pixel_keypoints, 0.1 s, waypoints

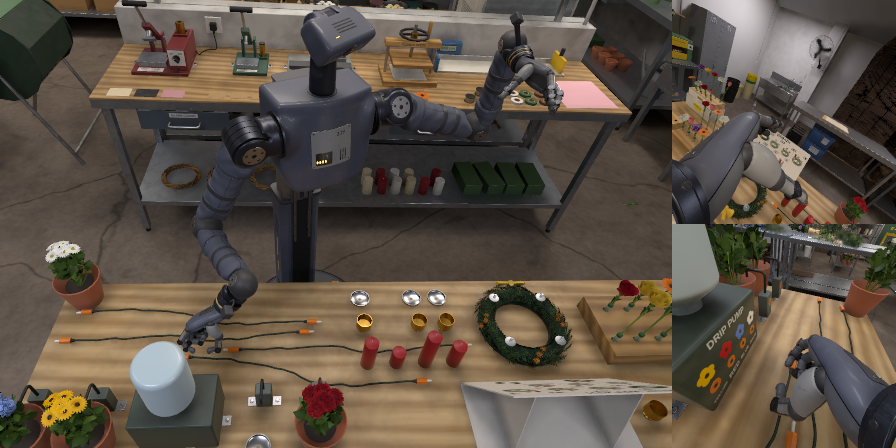R -347 336 1134, -6 96 28, -100 -5 -3, 16, tips 18 25 106, 17 69 108, 6 43 74, -10 40 66, -21 39 59. L 462 -301 1060, -48 82 -30, -81 -30 50, 96, tips 15 12 123, 21 -106 124, 4 -106 125, -13 -107 122, -28 -104 102. Base. Camera 1114, 7 -70 -71

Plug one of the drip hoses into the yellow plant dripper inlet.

R367629501373693499357688503t500500500i500500500m500500500r500500499l500500500 L706261501 B500500501
